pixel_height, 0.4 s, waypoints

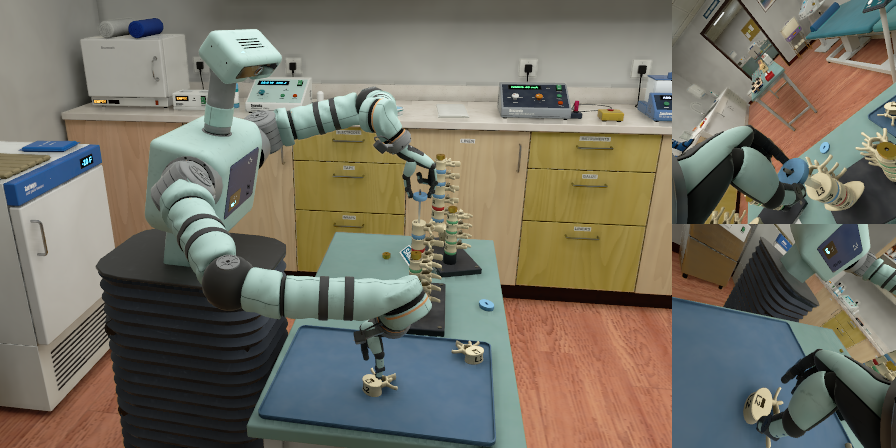R 59 659 981, 0 100 -1, -33 1 94, 32, tips 13 9 105, 13 70 105, 5 36 63. L 187 453 1351, 0 100 -3, -100 0 1, 17, tips 12 -18 105, 12 -60 105, 6 -37 57. Base. Camera 724, 0 36 93, 100 1 0

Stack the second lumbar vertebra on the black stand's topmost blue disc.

R371365059500500500501t500500500i500500500m500500499 L419194269498500500484t502482496i503518496m500500498
